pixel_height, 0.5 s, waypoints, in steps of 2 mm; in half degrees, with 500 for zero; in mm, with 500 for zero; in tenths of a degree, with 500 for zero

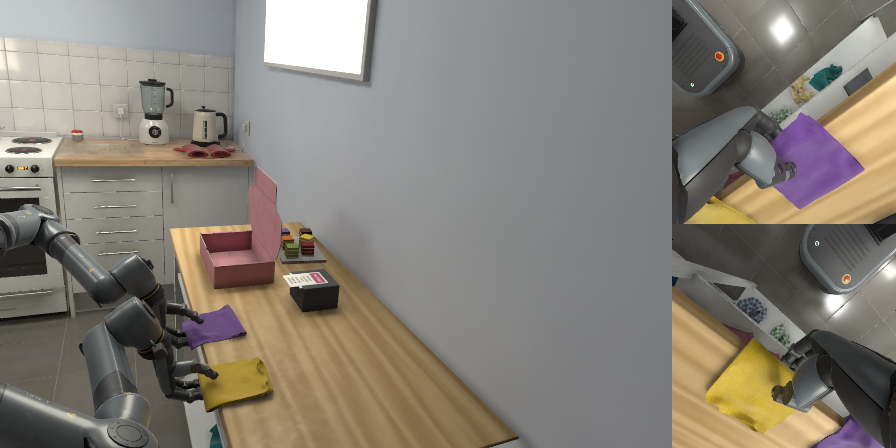R -215 668 860, 82 37 43, -35 93 -14, 20, tips 17 30 123, 25 65 125, 6 67 124, -14 64 121. L -301 665 1069, 86 38 35, 34 -93 16, 20, tips 17 -29 123, 25 -66 125, 6 -66 125, -14 -63 121. Base. Camera 1478, 3 32 95, 100 -9 0

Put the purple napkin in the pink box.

R207381405500500500498t500500500i500499500m500497500r500500500 L195326406500500500480t501487497i500508498m500506498r500504500 B500500500
